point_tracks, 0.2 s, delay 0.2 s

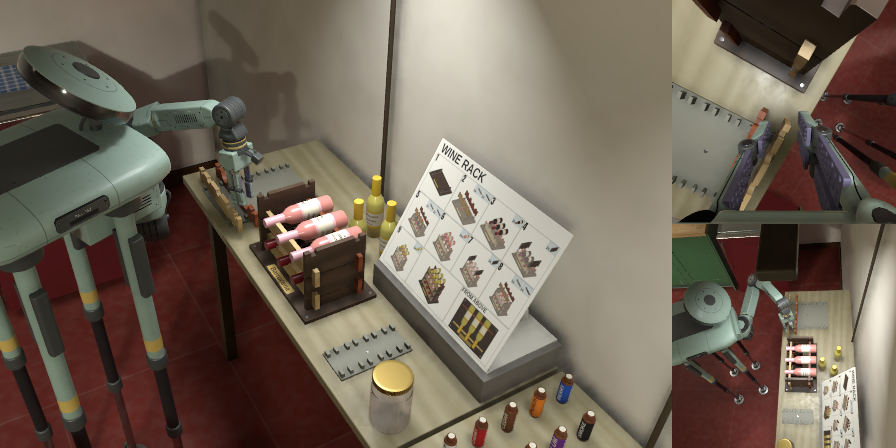R -257 -81 1927, 9 86 51, -54 47 -70, 35. Base. Camera 1238, 1 -80 -60
0: (236.0, 155.1, 1.866)
1: (249.2, 189.7, 1.946)
2: (236.8, 198.4, 1.908)
base: (0.000, 0.000, 0.000)

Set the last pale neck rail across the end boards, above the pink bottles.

0: (229.1, 150.7, 1.897)
1: (242.5, 186.4, 1.971)
2: (228.2, 193.7, 1.936)
